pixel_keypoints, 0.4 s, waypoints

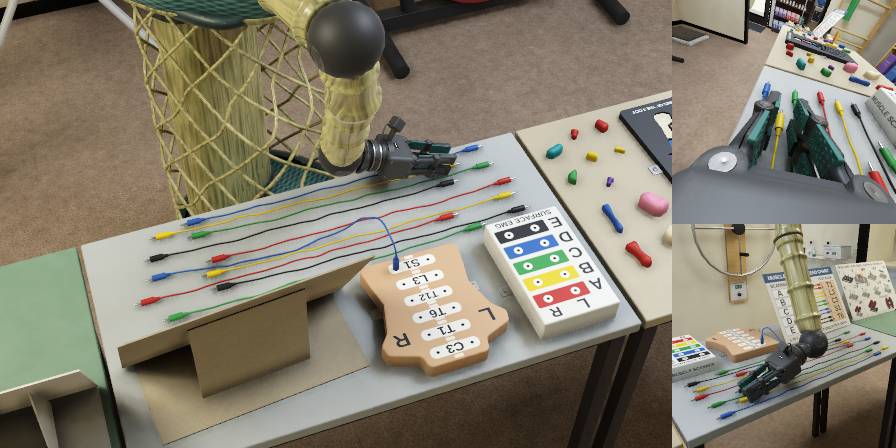R 217 -133 2038, 90 2 43, 29 70 -65, 20. Camera 1464, -2 -67 -74

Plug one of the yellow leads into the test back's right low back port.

R554400502601394502608413502
